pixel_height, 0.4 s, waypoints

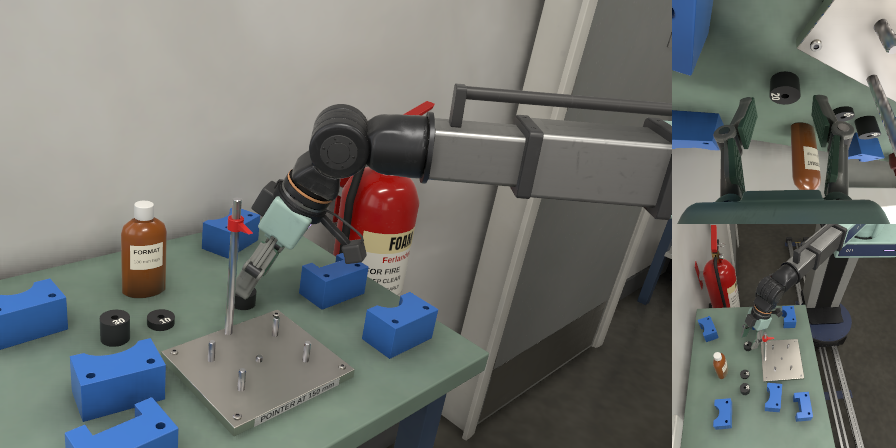R -58 425 735, -40 91 11, -25 0 -97, 56. Camera 472, 5 42 91, 99 -13 0

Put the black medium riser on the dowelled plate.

R246290021500517500500
